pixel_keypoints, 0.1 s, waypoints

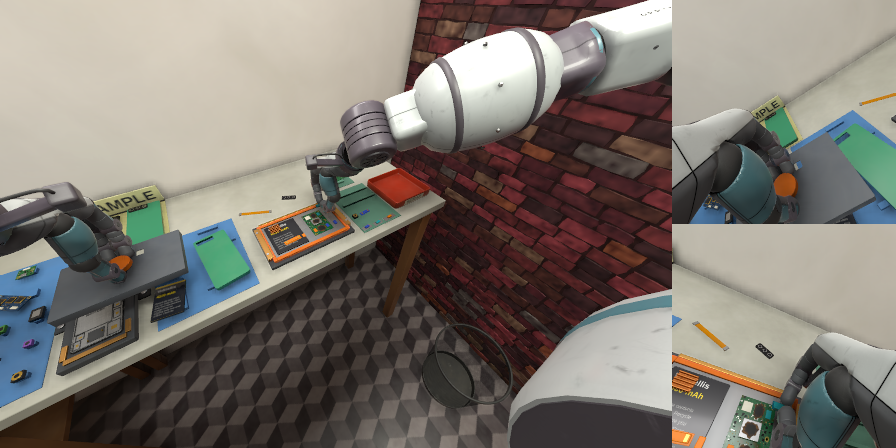R -34 -51 603, -10 75 65, -39 -64 67, 0, tips 24 45 133, 27 68 136, 9 55 84. L -360 63 378, 1 69 72, 53 61 -59, 28, tips 21 -35 154, 34 -83 155, 9 -83 154. Base. Camera 428, 0 -71 -70

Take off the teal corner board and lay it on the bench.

R499404506497472502493463510t501503499i500498499m500500500 L212475500279566513280545488t501491498i499506499m500504499 B500500500
